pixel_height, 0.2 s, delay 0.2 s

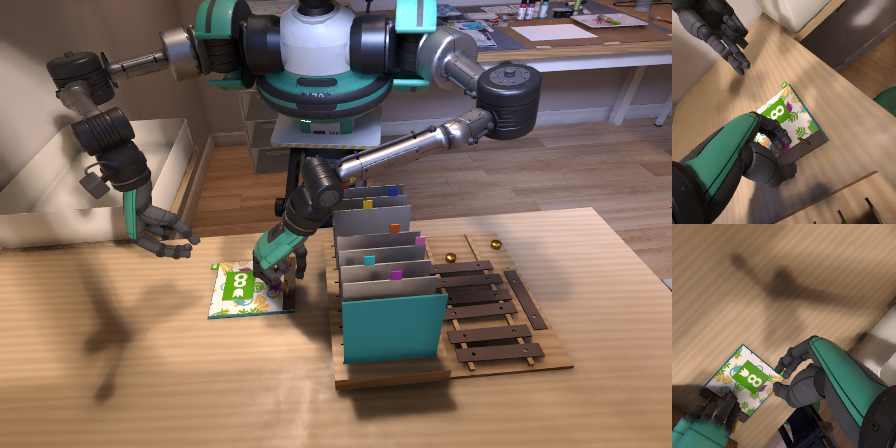R -274 468 520, 71 70 8, -68 72 -14, 11, tips 15 34 124, 24 60 126, 6 60 125, -10 41 66, -22 40 59. L -106 545 514, 15 99 2, 99 -15 6, 27, tips 15 -27 124, 24 -69 126, 7 -67 125, -10 -43 56, -22 -42 51. Base. Camera 570, -2 64 77, 100 3 0

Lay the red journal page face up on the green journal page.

R211222133485472514501t500500500i500500500m500500500r500500500l500500500 L284249091500498500501t500501500i500501500m500499500r500502504l500501504 B500500500
